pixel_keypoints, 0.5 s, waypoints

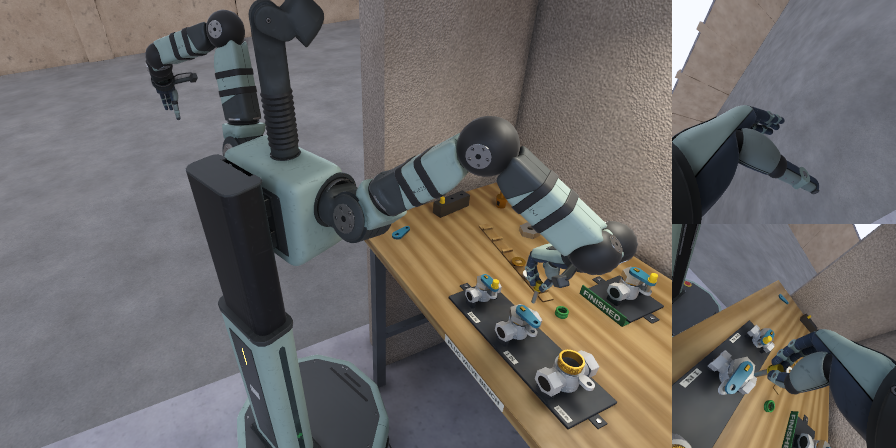R 408 120 878, 8 79 61, -35 -55 76, 6, tips 13 30 104, 19 48 104, 5 50 105, -8 36 47. L -514 -361 1405, 5 80 60, 41 53 -74, 81, tips 13 10 103, 18 -89 104, 3 -89 105, -11 -90 102. Base. Camera 810, -7 -81 -58

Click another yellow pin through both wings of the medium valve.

R718546492708618495701607490t500512495i499495498m500493497r500500500 L330275500 B500500500
